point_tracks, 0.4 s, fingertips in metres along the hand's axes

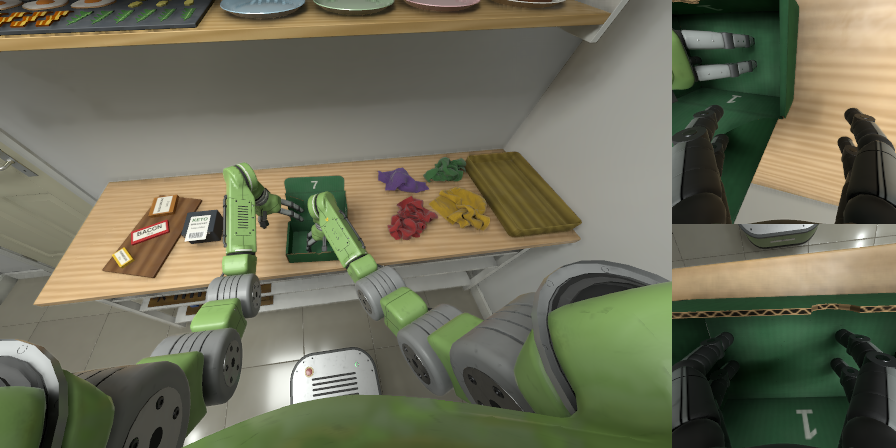R -41 86 894, 0 56 83, -100 5 -3, 110, tips 18 -63 147, 18 64 147, -18 63 147, -18 -63 147. L -201 -21 835, 24 40 89, -97 18 18, 126, tips 19 74 146, 18 -74 147, -18 -75 147, -18 74 147. Base. Camera 1662, 0 -57 -82
0: (323.5, 228.3, 0.794)
1: (341.0, 243.8, 0.896)
2: (308.3, 245.4, 0.892)
3 thumb: (0.018, -0.063, 0.147)
4 index: (0.018, 0.064, 0.147)
5 middle: (-0.018, 0.063, 0.147)
6 ring: (-0.018, -0.063, 0.147)
10: (264.5, 201.7, 0.728)
11: (263.3, 220.9, 0.848)
12: (299.5, 213.6, 0.822)
13 thumb: (0.019, 0.074, 0.146)
14 index: (0.018, -0.074, 0.147)
15 middle: (-0.018, -0.075, 0.147)
16 ring: (-0.018, 0.074, 0.147)
base: (0.000, 0.000, 0.000)

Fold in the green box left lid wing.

0: (324.0, 230.6, 0.804)
1: (341.2, 245.8, 0.905)
2: (309.4, 247.4, 0.901)
3 thumb: (0.018, -0.061, 0.147)
4 index: (0.018, 0.063, 0.148)
5 middle: (-0.018, 0.062, 0.147)
6 ring: (-0.018, -0.056, 0.147)
10: (265.2, 200.7, 0.734)
11: (263.8, 219.4, 0.853)
12: (299.9, 212.1, 0.828)
14 index: (0.018, -0.074, 0.146)
15 middle: (-0.018, -0.081, 0.144)
